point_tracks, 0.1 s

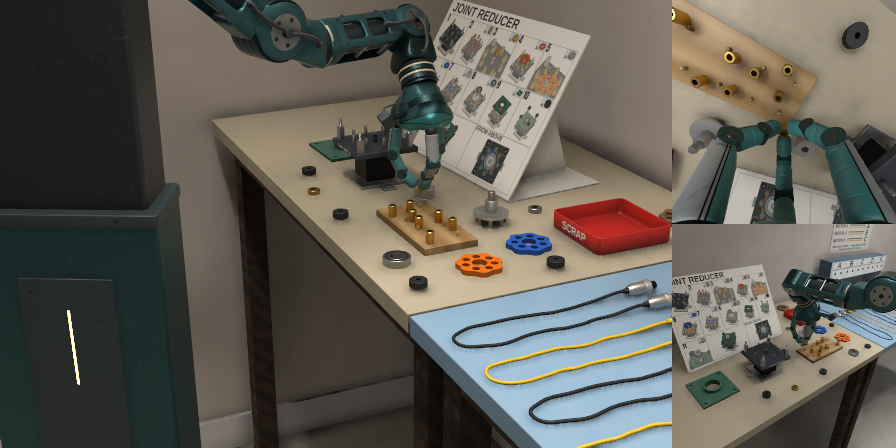R 138 -74 1680, 2 93 37, -32 -35 88, 9, tips 0 -14 152, 11 6 152, -11 6 152. Base. Camera 1477, -3 -93 -38
0: (420.4, 106.4, 1.635)
1: (423.5, 180.6, 1.667)
2: (416.4, 175.1, 1.693)
3: (0.000, -0.014, 0.152)
4: (0.011, 0.006, 0.152)
5: (-0.011, 0.006, 0.152)
base: (0.000, 0.000, 0.000)

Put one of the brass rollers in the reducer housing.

0: (415.2, 96.3, 1.646)
1: (418.0, 169.2, 1.682)
2: (411.8, 165.8, 1.699)
3: (0.000, -0.012, 0.151)
4: (0.007, 0.004, 0.151)
5: (-0.007, 0.004, 0.150)
